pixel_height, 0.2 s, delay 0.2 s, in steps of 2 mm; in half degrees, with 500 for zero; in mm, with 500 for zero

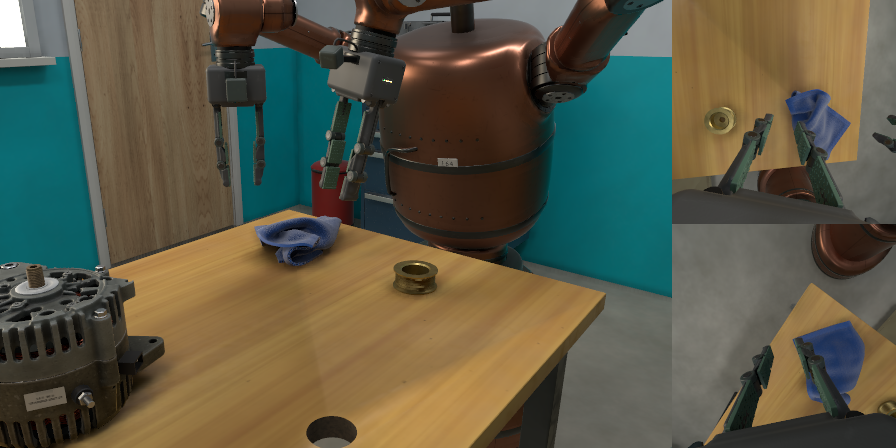R -166 242 989, 0 100 1, 99 0 15, 40. L 6 211 815, -23 97 -2, -57 -11 81, 40. Camera 1103, 0 32 95, 100 0 0

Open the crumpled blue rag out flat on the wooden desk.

R256216394499487500500 L311234407499505505500
